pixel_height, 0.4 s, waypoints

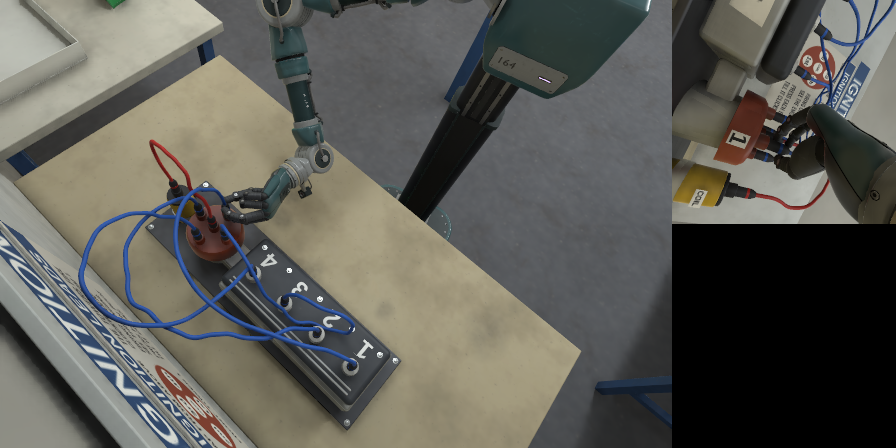R -138 776 388, -99 7 -14, 13 -17 -98, 16, tips 12 31 124, 27 61 126, 3 63 126, -10 43 56, -22 42 51. Base. Camera 930, 11 90 42, 99 -12 0

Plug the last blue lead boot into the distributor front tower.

R244201172500498496511t503494500i498507499m503507499r500498504l501498505 B500500500
